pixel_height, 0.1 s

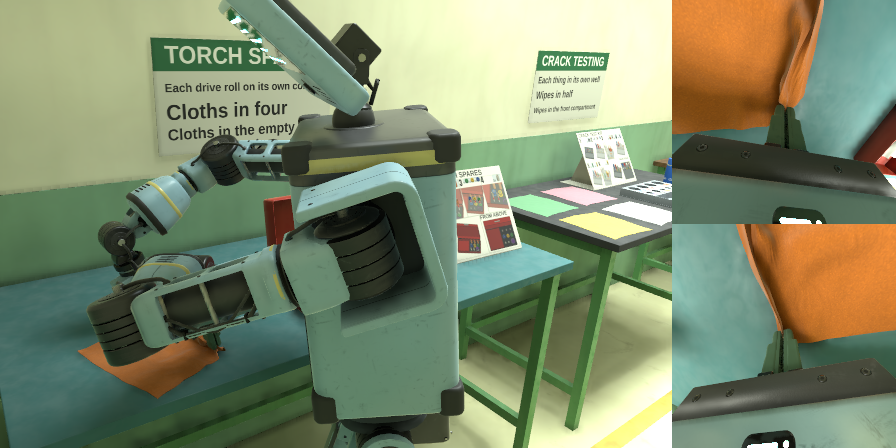R -416 638 1163, 33 94 11, -60 30 -74, 3. L -247 638 1030, 9 94 32, 61 -31 73, 2. Base. Camera 665, 1 32 95, 100 -4 0

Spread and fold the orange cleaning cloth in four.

R156311024492500506501 L214341025492499506501 B500500500
